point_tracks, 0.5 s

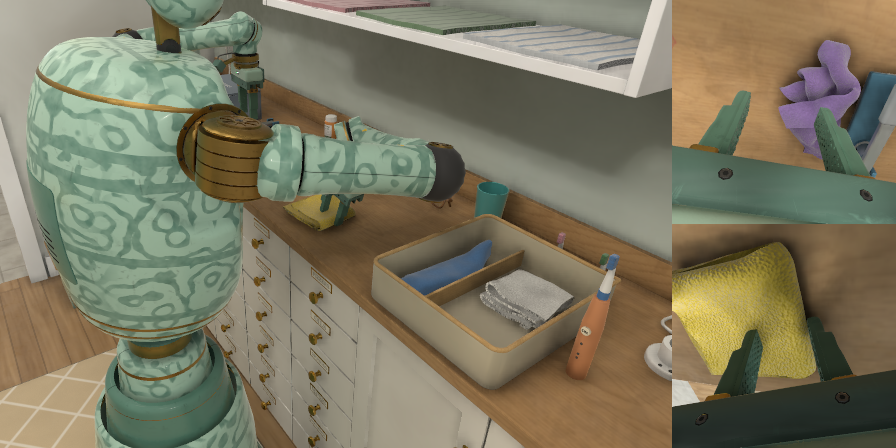R -10 -25 1202, -21 72 66, 62 62 -48, 43. L -239 -307 1419, -3 88 48, -51 -43 75, 60. Base. Camera 600, 3 -87 -49
0: (342.2, 171.4, 1.123)
1: (322.6, 204.3, 1.217)
2: (339.4, 220.7, 1.187)
10: (245.0, 65.5, 1.362)
11: (242.0, 106.7, 1.449)
12: (253.3, 114.4, 1.390)
base: (0.000, 0.000, 0.000)

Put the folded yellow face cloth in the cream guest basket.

0: (342.1, 175.3, 1.128)
1: (322.7, 208.2, 1.221)
2: (338.8, 223.8, 1.192)
10: (245.1, 65.5, 1.361)
11: (242.0, 106.7, 1.449)
12: (253.3, 114.4, 1.390)
